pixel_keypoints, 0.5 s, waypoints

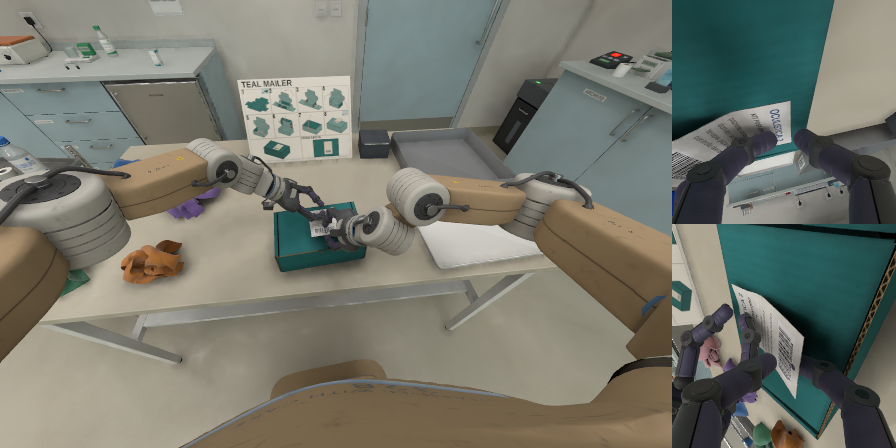R -23 15 575, -45 2 89, 13 99 5, 11, tips 0 -14 146, 0 14 147. L -44 -44 640, 64 25 72, -17 -87 46, 13, tips 0 16 146, 0 -13 146. Base. Head -10 50. Camera 560, 0 -64 -77

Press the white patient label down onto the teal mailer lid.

R515511491489498492491521493t500500500i500505499 L450457513482469517485490507i500486506 B500500500
